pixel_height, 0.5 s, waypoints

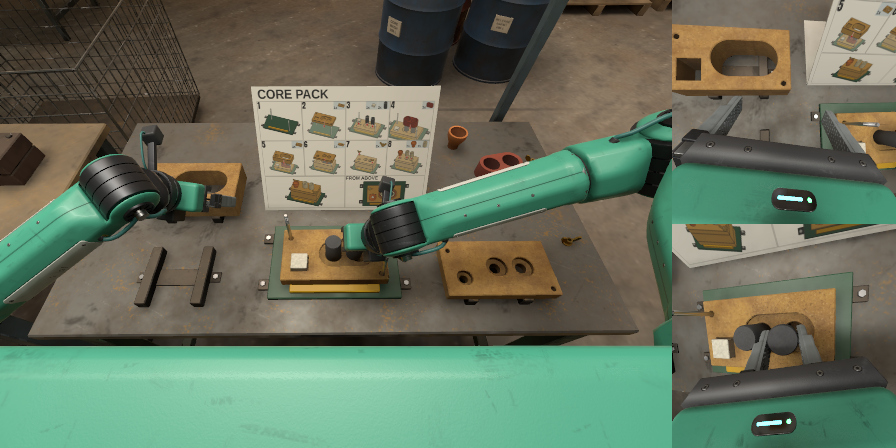R 49 581 326, -22 90 38, 98 18 13, 35. L -270 496 383, 10 82 56, 99 0 -17, 110. Base. Head 0 57. Camera 670, 0 84 54, 100 0 0

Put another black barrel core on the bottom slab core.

R357246071500500499490 L202197174500500500500 B500500500 E500500
